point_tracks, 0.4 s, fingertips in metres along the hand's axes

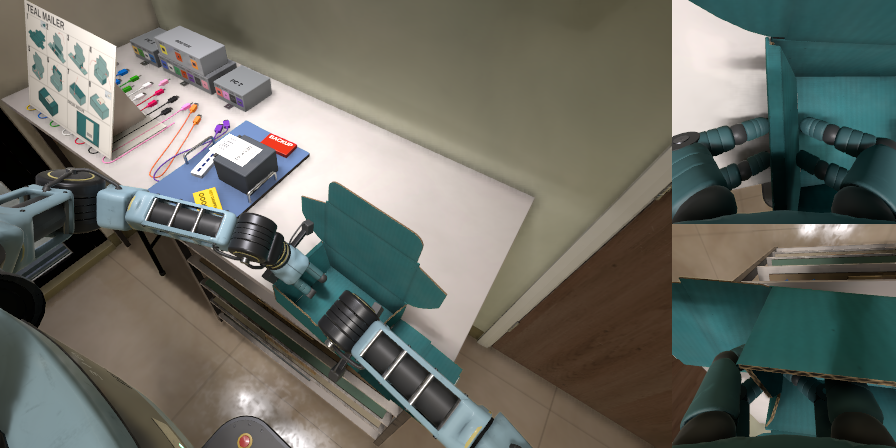R 73 227 710, 25 40 88, -79 -44 42, 0, tips 18 -8 129, 19 4 127, -19 3 129, -19 -10 130. L -66 113 787, 33 41 85, 72 48 -50, 25, tips 18 22 110, 19 -20 109, -19 -19 107, -19 19 108. Base. Camera 1591, 3 -61 -80
0: (360.9, 330.0, 0.604)
1: (376.6, 341.2, 0.706)
2: (368.1, 335.4, 0.714)
3 thumb: (0.018, -0.008, 0.129)
4 index: (0.019, 0.004, 0.127)
5 middle: (-0.019, 0.003, 0.129)
6 ring: (-0.019, -0.010, 0.130)
10: (279.7, 256.9, 0.685)
11: (311.9, 280.8, 0.776)
12: (297.8, 269.4, 0.799)
13 thumb: (0.018, 0.022, 0.110)
14 index: (0.019, -0.020, 0.109)
15 middle: (-0.019, -0.019, 0.107)
16 ring: (-0.019, 0.019, 0.108)
base: (0.000, 0.000, 0.000)

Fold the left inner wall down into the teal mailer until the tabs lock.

0: (360.4, 332.7, 0.608)
1: (376.0, 343.4, 0.710)
2: (367.5, 337.7, 0.719)
3 thumb: (0.018, 0.013, 0.116)
4 index: (0.019, -0.024, 0.106)
5 middle: (-0.019, -0.031, 0.102)
6 ring: (-0.019, 0.026, 0.104)
10: (274.7, 255.7, 0.699)
11: (309.3, 282.0, 0.782)
12: (298.4, 272.9, 0.805)
13 thumb: (0.018, 0.019, 0.109)
14 index: (0.019, -0.015, 0.107)
15 middle: (-0.019, -0.015, 0.106)
16 ring: (-0.019, 0.016, 0.107)
